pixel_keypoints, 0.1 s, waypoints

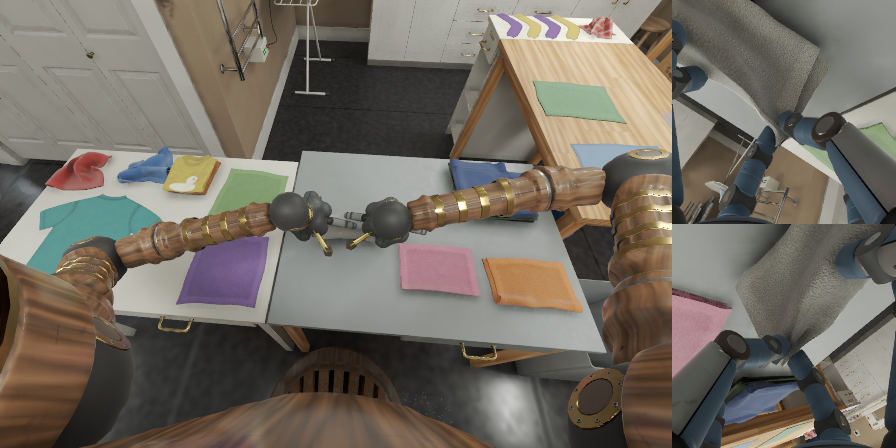R 148 -2 842, 13 2 99, 21 -98 -1, 3, tips 0 -6 177, 116 0 177, 1 16 179, -116 0 177. L -59 -18 853, 13 2 99, -21 98 0, 1, tips 0 5 178, 115 0 177, 0 -16 180, -116 0 177. Base. Head 5 58. Camera 1673, 0 -53 -85

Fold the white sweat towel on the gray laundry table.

R548506493547511493547505494t500528478i500500500m499457464r499500500 L469497492478503493480497493t500468476i500500500m501547461r500500500 B500499500 E495501
